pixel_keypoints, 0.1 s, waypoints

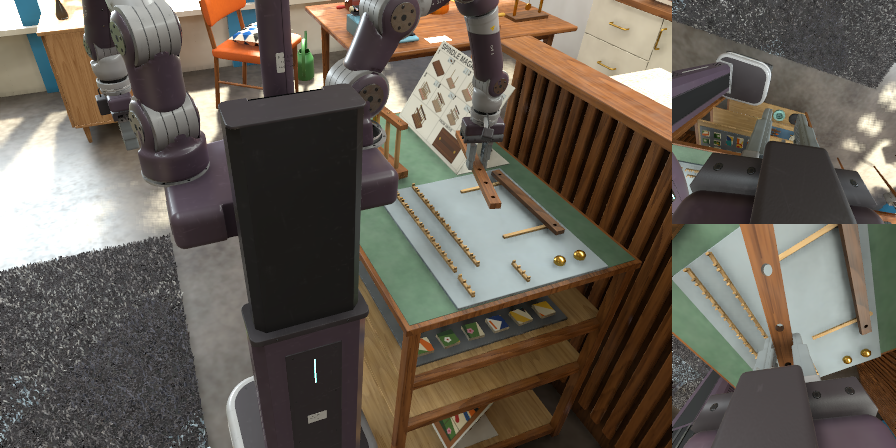R 361 -156 1370, 2 78 62, 100 -5 3, 25. L -477 -195 1237, 0 78 62, -44 -56 70, 34. Base. Camera 908, -1 -79 -62

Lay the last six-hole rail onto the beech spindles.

R614307500604372501612373499 L282301500293366499297381499 B500500500
